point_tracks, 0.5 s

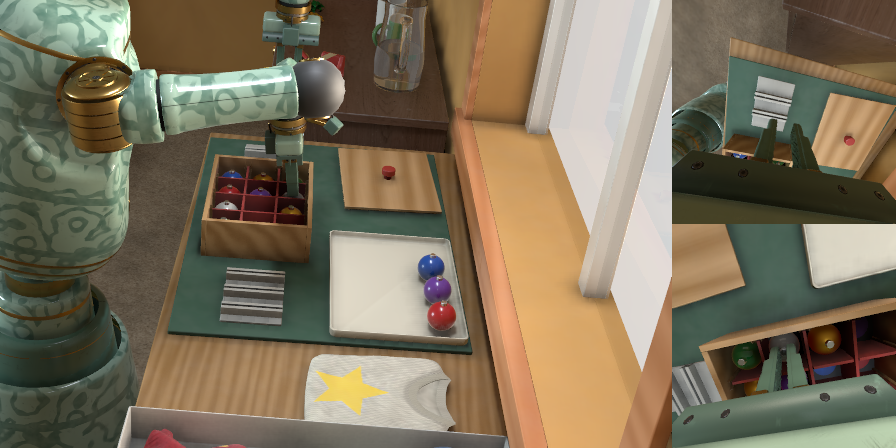R -81 -69 1933, 4 86 51, 1 51 -86, 10. L -97 -304 2084, -9 86 51, 100 8 5, 20. Base. Camera 1768, 9 -86 -51
0: (288.2, 128.0, 1.872)
1: (292.2, 182.3, 1.946)
2: (291.7, 189.8, 1.921)
10: (291.3, 16.1, 2.023)
11: (297.0, 73.9, 2.085)
12: (277.0, 72.2, 2.083)
base: (0.000, 0.000, 0.000)

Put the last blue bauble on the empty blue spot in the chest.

0: (287.9, 125.7, 1.870)
1: (291.9, 178.7, 1.948)
2: (291.4, 188.9, 1.914)
10: (291.3, 16.2, 2.023)
11: (297.0, 73.9, 2.085)
12: (277.0, 72.2, 2.083)
